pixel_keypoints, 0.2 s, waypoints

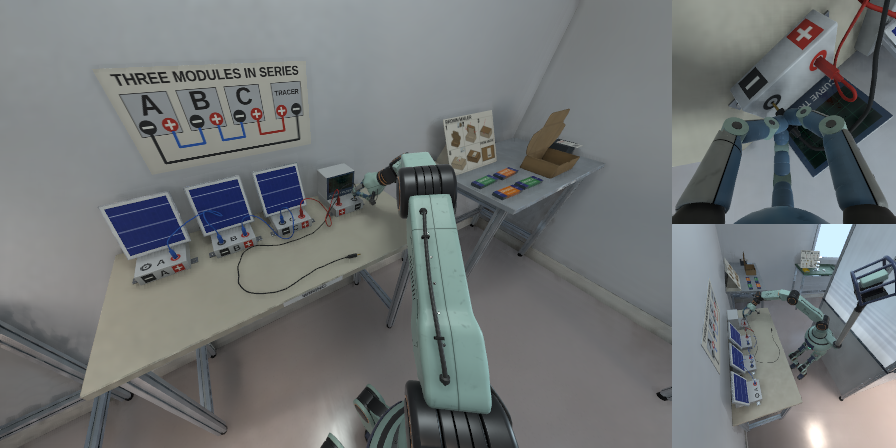R 90 -134 958, -55 24 80, -60 -78 -18, 0, tips 0 -3 140, 10 2 145, -10 2 144. Base. Camera 1443, 0 -77 -63

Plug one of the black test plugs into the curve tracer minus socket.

R538437505523460507516446503t500516489i467485471m533485472 B500500500
